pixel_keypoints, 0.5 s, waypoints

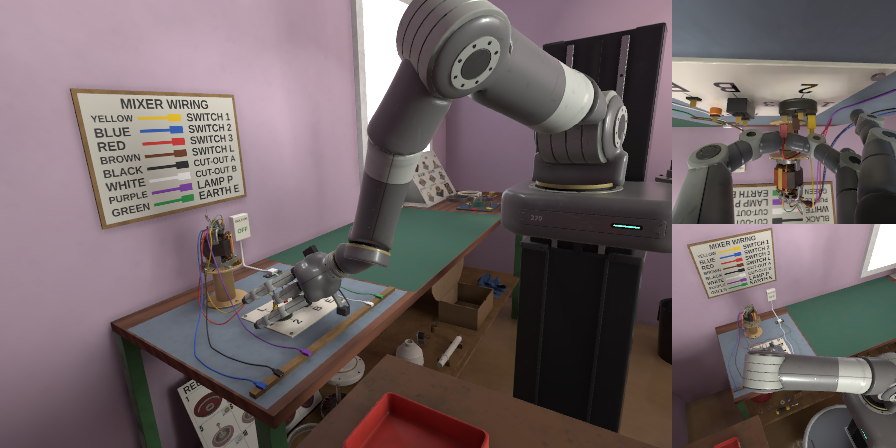R -121 171 887, -67 46 59, -57 19 -80, 3, tips 0 -14 158, 30 94 176, 0 12 160, -30 94 176. Base. Camera 424, -7 -97 -25

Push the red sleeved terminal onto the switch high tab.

R481577500452608495448611502t500508495i500500500m500488493r500500500 B500500500
